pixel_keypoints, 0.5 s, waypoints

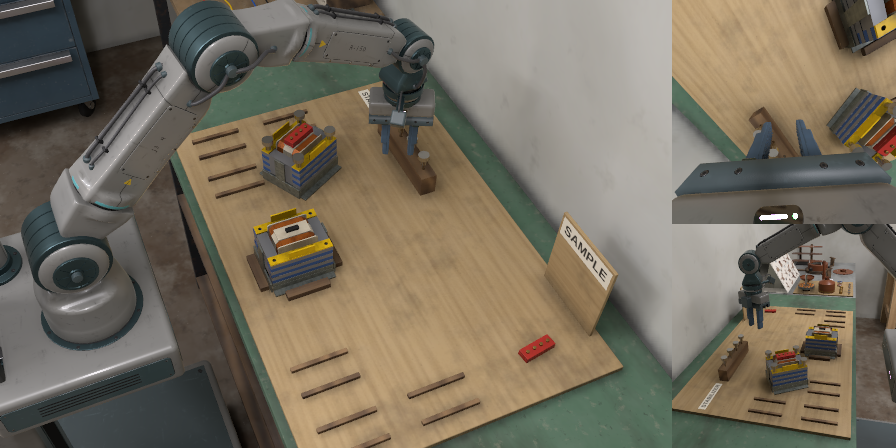R 113 -141 1436, 0 65 76, -100 -5 4, 34. Base. Camera 1138, -1 -66 -76

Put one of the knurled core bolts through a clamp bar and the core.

R595301524602371526575378519
